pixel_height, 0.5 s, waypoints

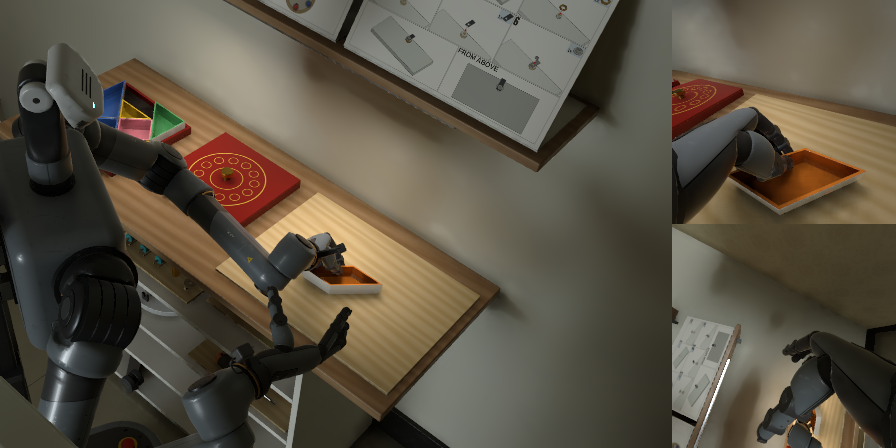R 74 993 835, 11 -13 99, 95 31 -7, 96, tips 17 -13 122, 29 106 123, 6 107 125, -18 107 121. L 165 1362 1264, 54 84 5, 10 0 -99, 0, tips 16 -41 123, 24 -55 124, 6 -54 125, -13 -41 64. Base. Camera 1399, 8 69 71, 99 -12 0

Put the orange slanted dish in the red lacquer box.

R308305406 L338262050500500500501t506464479i499518491m500518489r500500494 B500500501
